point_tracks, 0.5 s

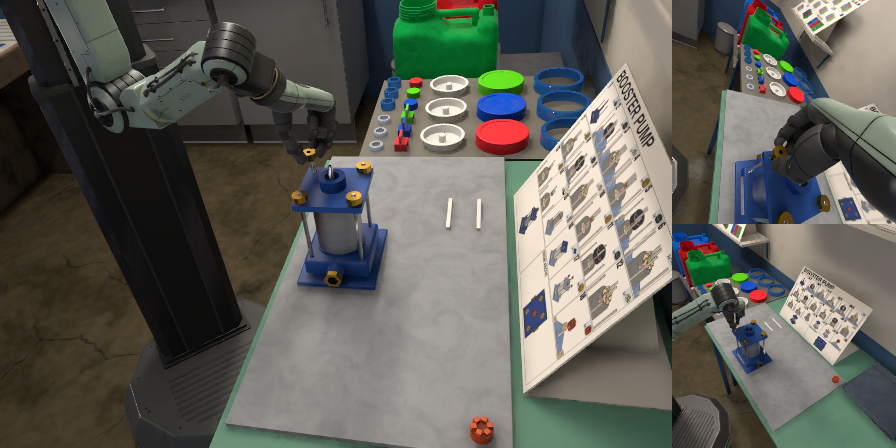R -50 -133 1024, 12 78 61, 73 -49 48, 16, tips 20 38 148, 32 75 150, 8 72 149, -14 52 67. Base. Camera 1548, -13 -78 -61
0: (296.8, 88.5, 0.950)
1: (300.2, 154.0, 1.015)
2: (315.2, 145.5, 1.032)
3: (0.020, 0.038, 0.148)
4: (0.032, 0.075, 0.150)
5: (0.008, 0.072, 0.149)
6: (-0.014, 0.052, 0.067)
base: (0.000, 0.000, 0.000)

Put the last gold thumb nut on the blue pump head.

0: (298.5, 92.3, 0.955)
1: (305.1, 155.4, 1.023)
2: (313.6, 150.5, 1.033)
3: (0.022, 0.055, 0.143)
4: (0.029, 0.063, 0.146)
5: (0.008, 0.067, 0.147)
6: (-0.014, 0.051, 0.068)
